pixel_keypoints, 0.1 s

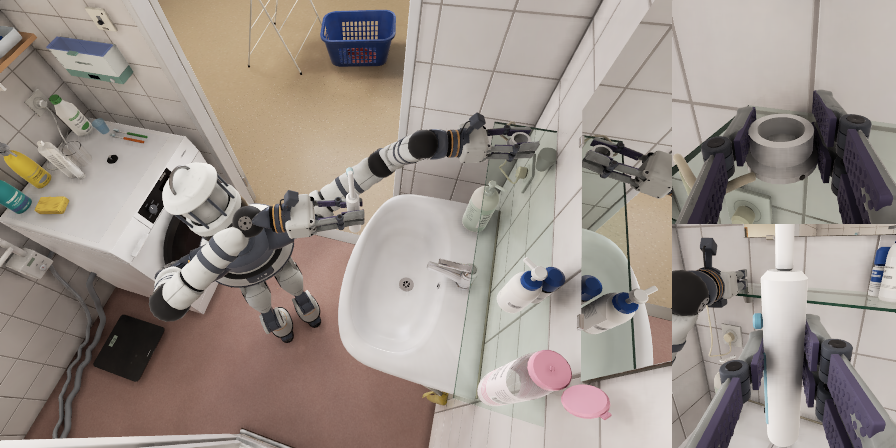R 41 -29 794, 99 -11 -3, 8 87 -49, 25. L 432 -191 849, 100 -3 -5, 0 88 -48, 43. Camera 2053, -9 -48 -87

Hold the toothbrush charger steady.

R463487500518472492519484508 L626371491682382492676355487
